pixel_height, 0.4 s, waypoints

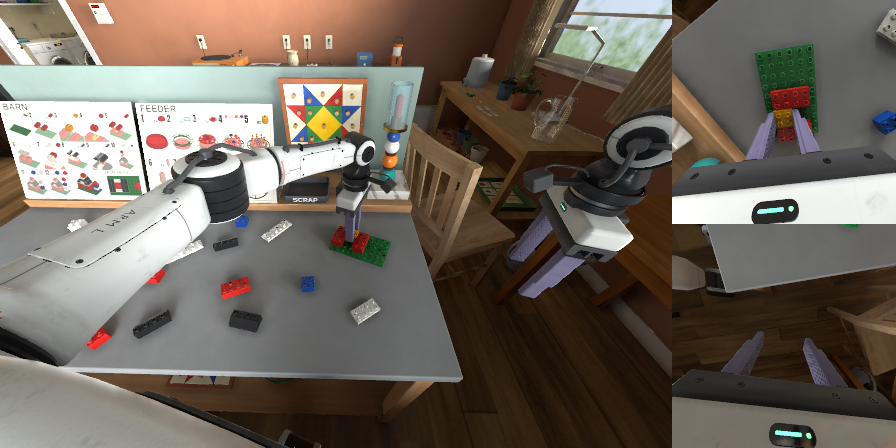R 356 367 256, 0 100 0, 31 0 95, 73. L 47 486 474, 0 100 0, -40 0 -91, 30. Base. Head 17 44. Camera 514, 0 69 73, 100 0 0

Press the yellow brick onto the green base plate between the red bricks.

R523270147500500500500 L351236011500500500490 B500500500 E500500
